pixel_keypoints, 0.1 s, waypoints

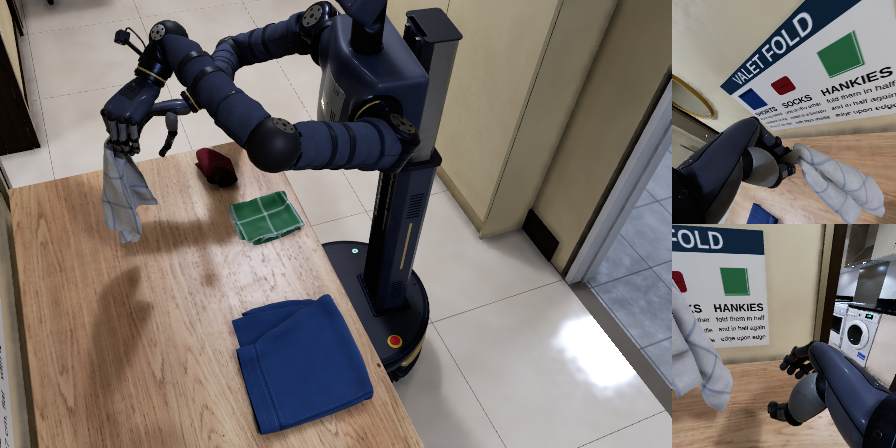R -443 -183 1545, -33 94 8, -92 -30 -24, 50, tips 15 14 124, 21 79 125, 4 80 125, -13 79 122, -28 82 109. L -416 -152 1263, -19 79 58, 51 -43 75, 0, tips 15 -35 125, 22 -49 125, 2 -47 126, -12 -46 122, -28 -48 109. Base. Camera 2046, 6 -67 -74

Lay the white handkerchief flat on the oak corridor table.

R335315498326393488302377496t500500500r500500500l500500500 L279294508284376507277381506t504464483i496519491m503510494l500500500 B500500500
